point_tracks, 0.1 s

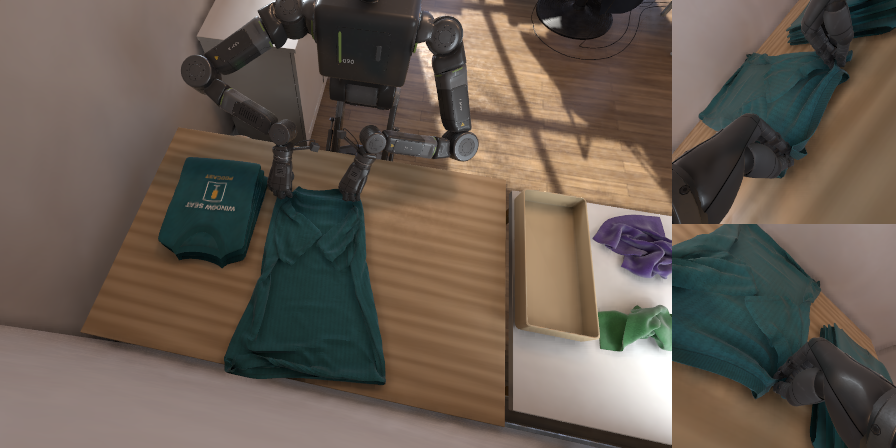R -164 -105 1193, 1 41 91, -18 90 -41, 0, tips 15 38 125, 22 51 126, 2 47 124, -13 46 121, -28 49 110. L 41 -105 1190, 0 41 91, 56 -76 34, 0, tips 16 -41 125, 22 -52 126, 4 -50 125, -13 -47 122, -28 -49 109. Base. Camera 1070, -1 -40 -92
0: (282.5, 173.7, 1.083)
1: (288.4, 190.1, 1.197)
2: (287.0, 195.1, 1.189)
3: (0.015, 0.038, 0.125)
4: (0.022, 0.051, 0.126)
5: (0.002, 0.047, 0.124)
6: (-0.013, 0.046, 0.121)
7: (-0.028, 0.049, 0.110)
10: (347.9, 173.9, 1.081)
11: (348.4, 190.6, 1.194)
12: (345.3, 194.8, 1.187)
13: (0.016, -0.041, 0.125)
14: (0.022, -0.052, 0.126)
15: (0.004, -0.050, 0.125)
16: (-0.013, -0.047, 0.122)
17: (-0.028, -0.049, 0.109)
base: (0.000, 0.000, 0.000)

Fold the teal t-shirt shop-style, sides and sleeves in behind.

0: (283.3, 170.3, 1.076)
1: (288.7, 187.8, 1.188)
2: (287.3, 192.7, 1.180)
3: (0.020, 0.076, 0.104)
4: (0.018, 0.027, 0.114)
5: (0.004, 0.040, 0.120)
6: (-0.013, 0.047, 0.121)
10: (349.3, 170.8, 1.073)
11: (349.5, 188.4, 1.185)
12: (346.3, 192.6, 1.177)
13: (0.020, -0.079, 0.104)
14: (0.018, -0.028, 0.114)
15: (0.005, -0.041, 0.119)
